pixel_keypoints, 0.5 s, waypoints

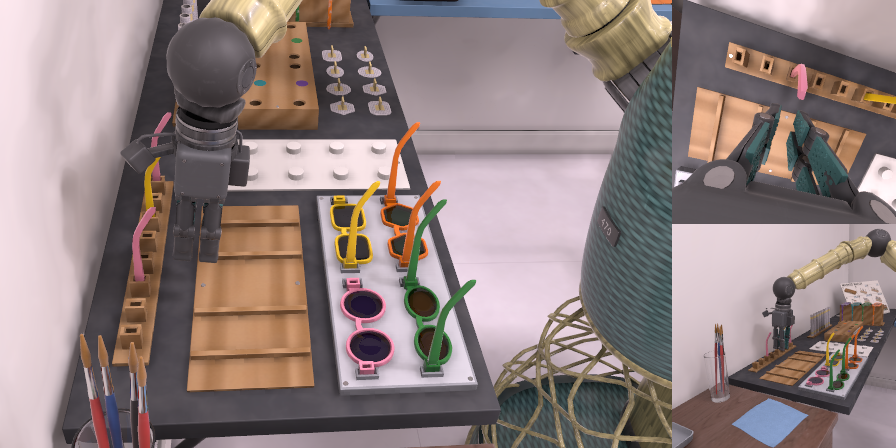R -165 18 847, -18 77 61, -9 -63 77, 20. Camera 640, 6 -78 -63

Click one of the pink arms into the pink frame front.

R287403484283546485288512486
